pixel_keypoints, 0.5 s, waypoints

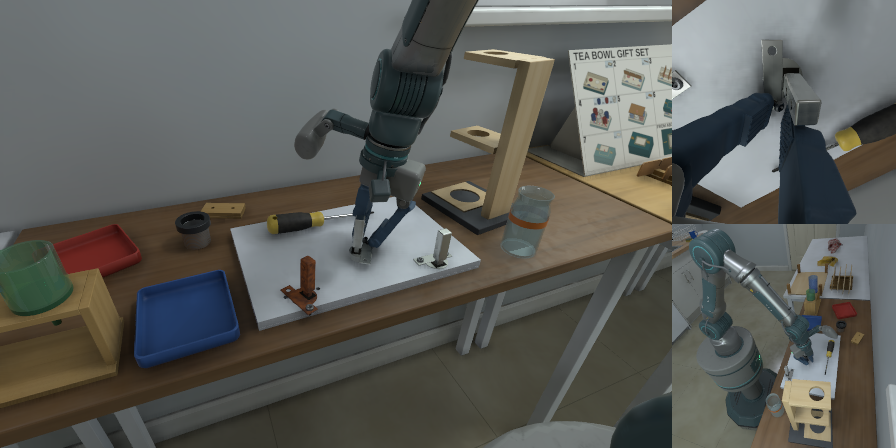R 45 19 613, -17 79 59, -89 -38 24, 13. Base. Camera 378, 1 -85 -53

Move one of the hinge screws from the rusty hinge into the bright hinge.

R544417496537518495517505496 B500500500
